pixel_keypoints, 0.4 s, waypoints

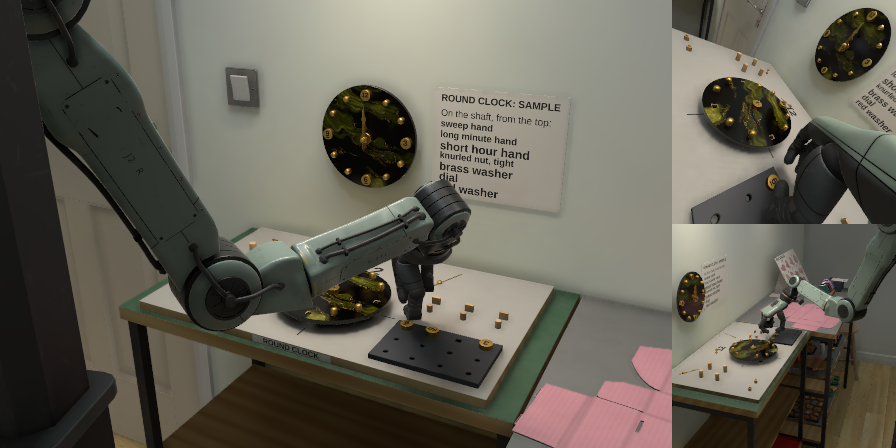R 123 147 1241, 2 92 38, -10 -38 92, 15, tips 22 32 129, 23 80 131, 8 52 89, -13 49 79. Base. Camera 1517, -2 -93 -38

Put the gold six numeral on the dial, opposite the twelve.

R571556509572657507568640510t500499500i500500500m500500500r500500500 B500500500
